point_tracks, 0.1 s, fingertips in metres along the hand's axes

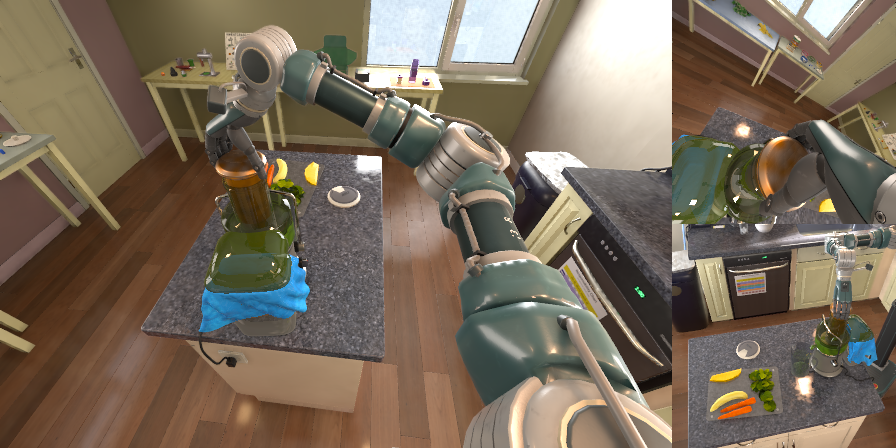R -196 -112 547, 3 72 69, -93 -23 29, 85, tips 16 -8 124, 21 94 125, 4 91 125, -13 92 122, -28 99 105. Base. Head -28 45. Camera 724, 0 -71 -71
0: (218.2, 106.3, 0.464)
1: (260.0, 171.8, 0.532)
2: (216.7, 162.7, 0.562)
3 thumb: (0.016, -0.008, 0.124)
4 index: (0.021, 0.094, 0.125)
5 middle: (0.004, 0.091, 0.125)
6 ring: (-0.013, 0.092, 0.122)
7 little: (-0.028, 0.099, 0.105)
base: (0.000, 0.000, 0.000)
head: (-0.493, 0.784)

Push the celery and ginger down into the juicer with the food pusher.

0: (218.6, 107.4, 0.465)
1: (256.7, 172.0, 0.535)
2: (219.5, 163.8, 0.561)
3 thumb: (0.018, 0.047, 0.122)
4 index: (0.021, 0.066, 0.124)
5 middle: (0.004, 0.081, 0.124)
6 ring: (-0.013, 0.085, 0.122)
